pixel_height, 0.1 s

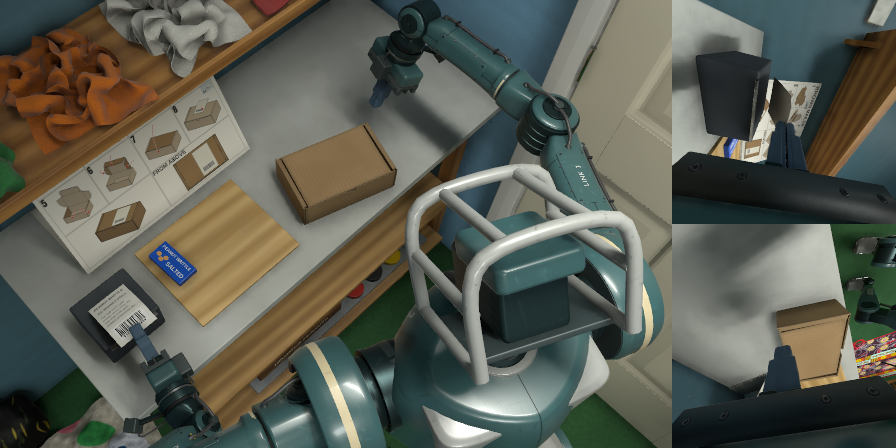R 117 1215 932, -30 94 -15, 48 1 -88, 0. L -303 1242 450, -57 0 82, 0 -100 0, 0. Base. Camera 1360, 3 88 47, 100 -3 0

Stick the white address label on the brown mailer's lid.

L141322138500501500500 B500500500
